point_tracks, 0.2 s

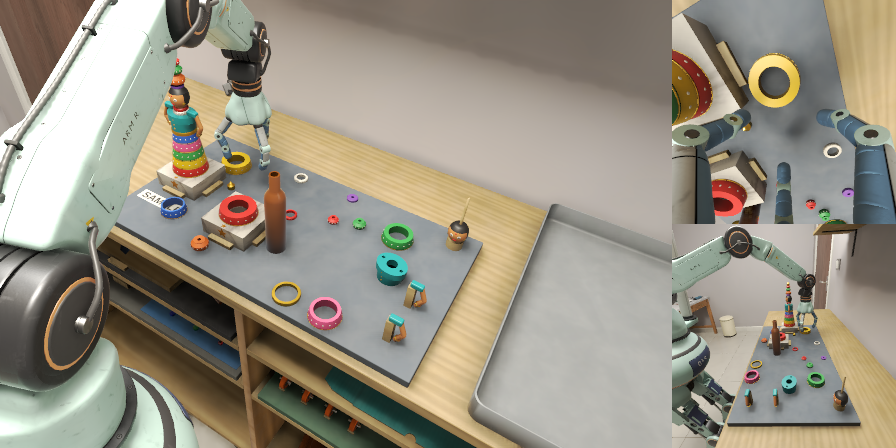R -190 -159 1054, -7 75 66, 99 -3 13, 84, tips 0 -50 147, 43 25 147, -43 25 147. Base. Camera 678, 7 -74 -67
0: (247.0, 103.0, 0.975)
1: (226.5, 152.1, 1.048)
2: (273.5, 151.8, 1.061)
3: (0.000, -0.050, 0.147)
4: (0.043, 0.025, 0.147)
5: (-0.043, 0.025, 0.147)
base: (0.000, 0.000, 0.000)

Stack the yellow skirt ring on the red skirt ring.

0: (233.9, 100.0, 0.998)
1: (215.6, 145.4, 1.080)
2: (260.5, 150.4, 1.077)
5: (-0.043, 0.026, 0.147)
